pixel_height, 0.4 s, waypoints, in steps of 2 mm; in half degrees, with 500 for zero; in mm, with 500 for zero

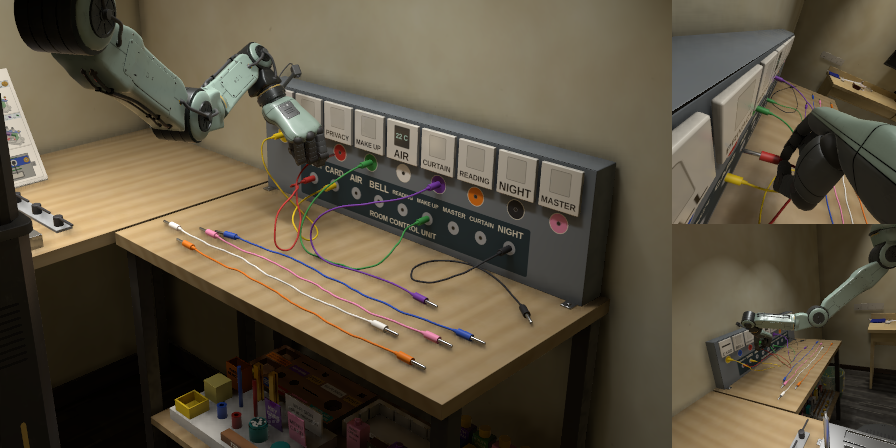R -53 681 1916, 20 97 14, 58 0 -82, 0, tips 22 45 129, 25 63 131, 8 54 75, -14 52 67. Camera 1620, 0 39 92, 100 0 0

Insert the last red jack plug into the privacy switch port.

R317162471500506501501t501505498i501495497m500499501r500499501
